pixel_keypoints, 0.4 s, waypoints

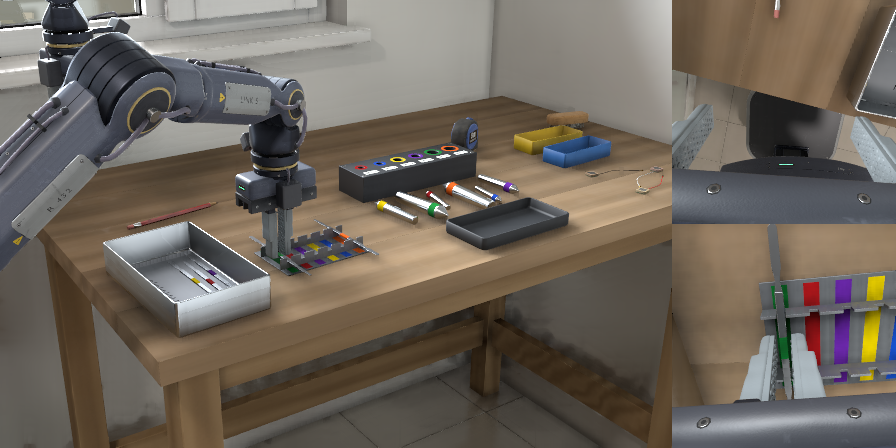R -86 35 1300, 0 92 38, 82 -22 53, 11. L -383 -137 1303, 1 93 38, 68 27 -68, 110. Camera 549, -1 -93 -38

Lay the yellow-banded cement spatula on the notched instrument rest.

R427385482 L235242500267375500225349500
